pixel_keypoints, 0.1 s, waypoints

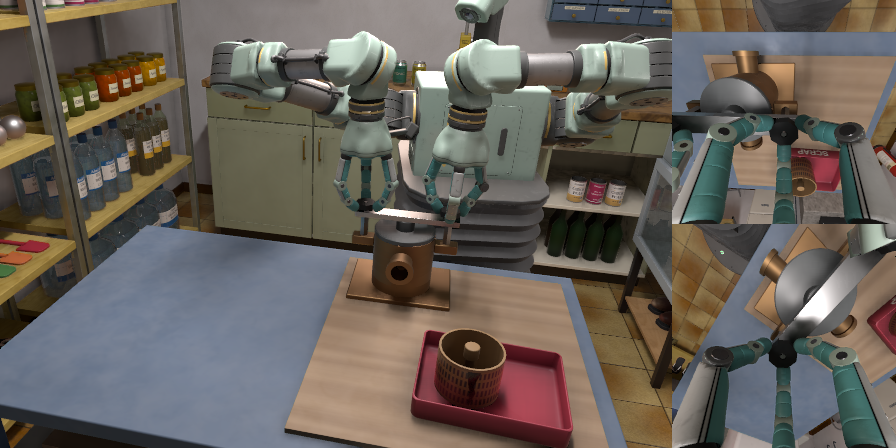R 53 -41 968, 2 90 43, -5 43 -90, 30, tips 0 -25 147, 19 10 147, -19 10 147. L 198 -24 947, -7 89 45, 95 -8 31, 29, tips 0 23 146, 19 -11 146, -20 -11 147. Base. Camera 1446, 3 -90 -44

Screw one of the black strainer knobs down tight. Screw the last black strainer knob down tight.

R529366499535461487523468512t500528485i471485478m528484479 L625379500622481486603474513t500480490i476514485m526515483 B500500500
